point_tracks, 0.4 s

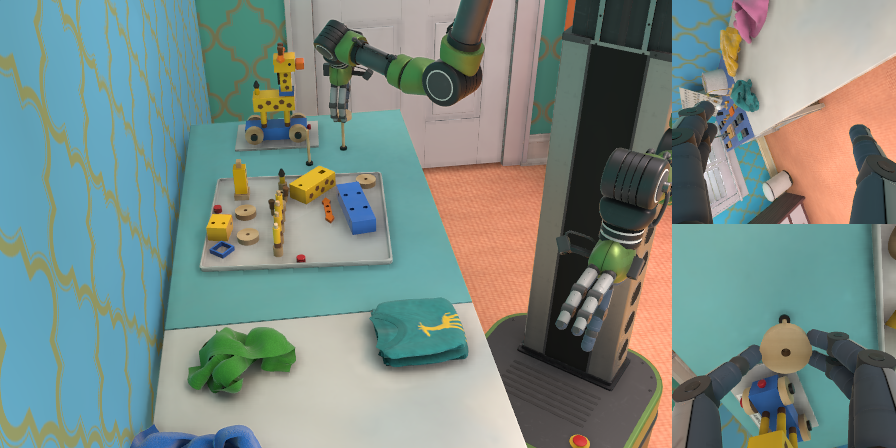R 17 -297 2074, 3 83 55, -23 55 -81, 41, tips 0 -29 145, 12 30 146, -12 29 146. L 356 158 1139, -43 90 -11, 43 31 85, 126, tips 0 75 145, 12 -74 147, -12 -74 147. Base. Camera 1029, -4 -83 -56
0: (340.0, 68.2, 2.007)
1: (343.8, 105.9, 2.098)
2: (338.7, 115.9, 2.049)
3: (0.000, -0.029, 0.145)
4: (0.012, 0.030, 0.146)
5: (-0.012, 0.029, 0.146)
10: (611.9, 257.2, 1.152)
11: (587.6, 340.7, 1.201)
12: (570.8, 321.2, 1.077)
13: (0.000, 0.075, 0.145)
14: (0.012, -0.074, 0.147)
15: (-0.012, -0.074, 0.147)
base: (0.000, 0.000, 0.000)

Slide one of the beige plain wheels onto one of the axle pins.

0: (340.5, 74.4, 2.017)
1: (343.7, 112.8, 2.102)
2: (339.9, 120.5, 2.064)
3: (0.000, -0.014, 0.141)
4: (0.012, 0.016, 0.143)
5: (-0.012, 0.017, 0.143)
10: (612.0, 257.1, 1.152)
11: (587.7, 340.6, 1.201)
12: (571.0, 321.1, 1.077)
